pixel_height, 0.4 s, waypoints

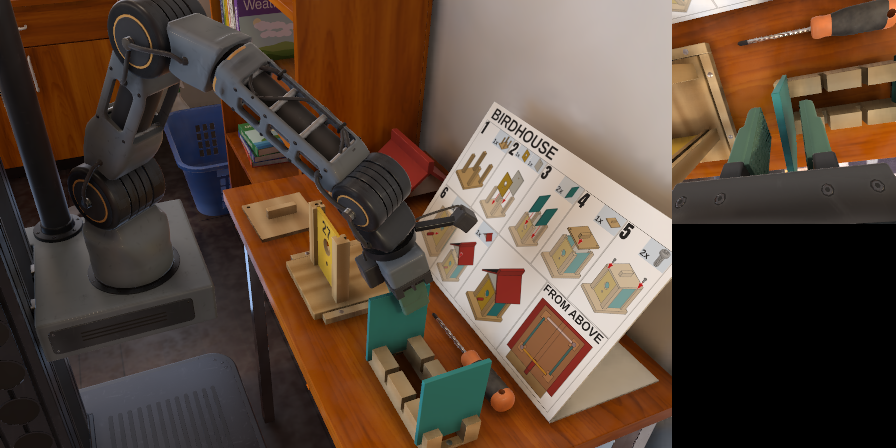R 101 552 618, 31 94 12, 37 0 -93, 29. Base. Camera 678, 0 58 82, 100 0 0

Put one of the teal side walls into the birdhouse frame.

R406295119500499499471 B500500500
